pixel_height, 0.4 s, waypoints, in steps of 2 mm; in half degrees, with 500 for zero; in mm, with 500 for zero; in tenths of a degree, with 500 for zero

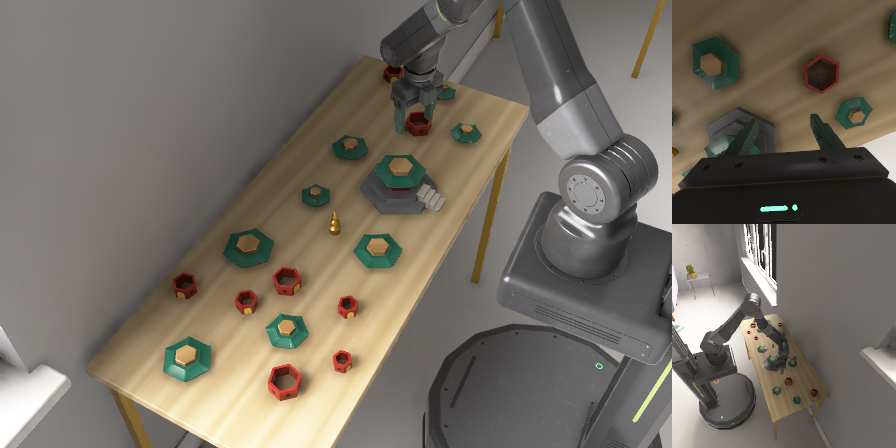R 178 1059 1277, 0 100 0, 82 0 58, 75. Base. Camera 1852, 0 74 67, 100 0 0

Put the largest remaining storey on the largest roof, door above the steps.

R419108383501495500500 B500500500
